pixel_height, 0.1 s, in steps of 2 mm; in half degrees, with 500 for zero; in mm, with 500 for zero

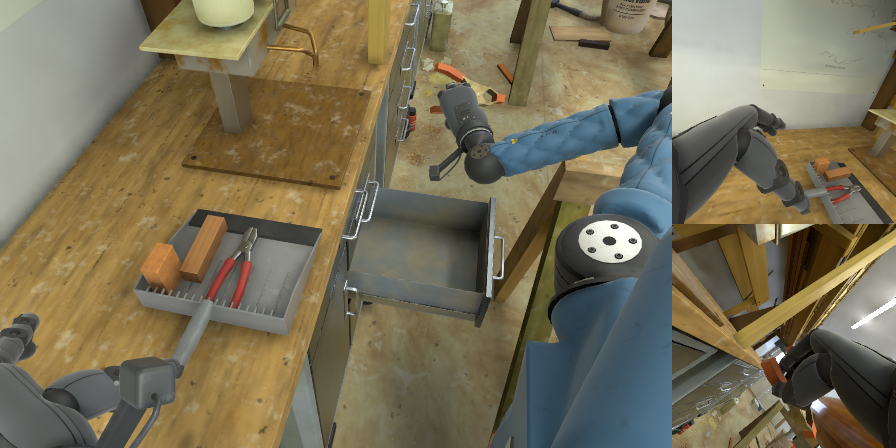R 215 631 855, 12 57 81, -30 -76 58, 7, tips 17 32 123, 24 55 125, 6 55 125, -13 48 119. L -203 355 174, 3 68 73, 97 15 -17, 96, tips 17 13 122, 29 -106 124, 6 -107 125, -18 -107 121. Camera 1616, -3 76 65, 100 4 0

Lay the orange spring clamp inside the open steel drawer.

R447114483500500500493t505528489i498481491m500488493r500500500 L092354631500500500500
